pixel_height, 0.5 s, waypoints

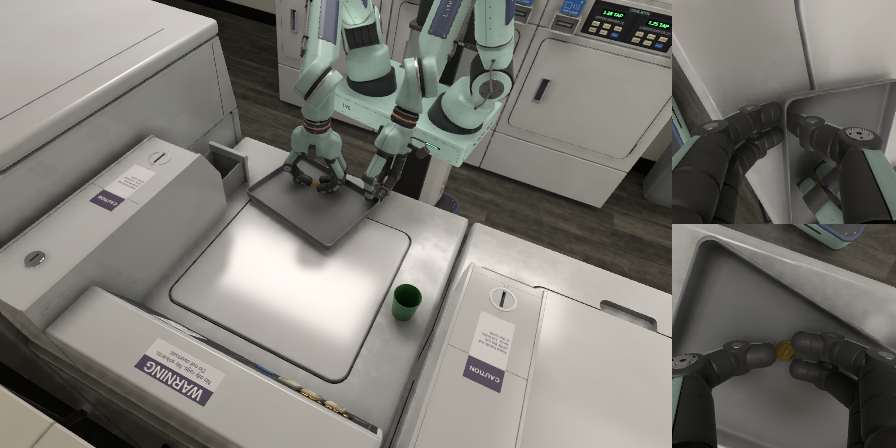R -8 732 763, 0 100 0, 98 0 -22, 12, tips 0 -19 158, 15 16 160, -15 17 159. L 133 713 728, -27 91 -33, -57 -42 -70, 1, tips 0 13 176, 15 -10 178, -15 -10 178. Camera 737, 4 75 66, 100 -6 0

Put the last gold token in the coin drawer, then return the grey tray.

R308173042499500501488t500502499i500497499m500498499 L373191025500500500499t500492497i500507497m500505498
